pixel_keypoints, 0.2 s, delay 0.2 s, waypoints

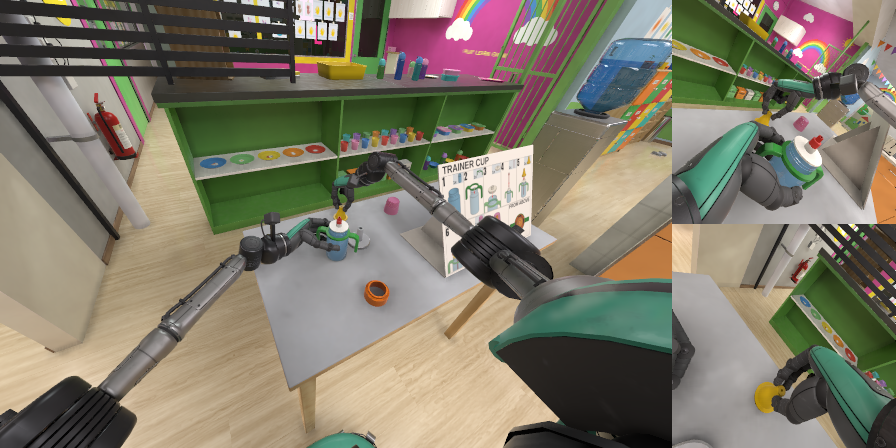R 17 -61 756, -9 75 66, -76 -48 44, 12, tips 15 30 124, 24 56 126, 6 59 126, -10 40 66, -21 39 60. L -3 37 612, 94 26 24, 1 65 -76, 55, tips 15 -10 125, 21 -80 125, 5 -80 126, -12 -78 122, -27 -75 109. Base. Head -27 33. Camera 489, 6 -76 -65

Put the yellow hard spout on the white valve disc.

R508424499507473503501470495t501513497i499497498m500494498r500500496l501500496 L455502502498530510498508493t498486499i499508499m499504499r500501500l500500500 B500500500 E500500
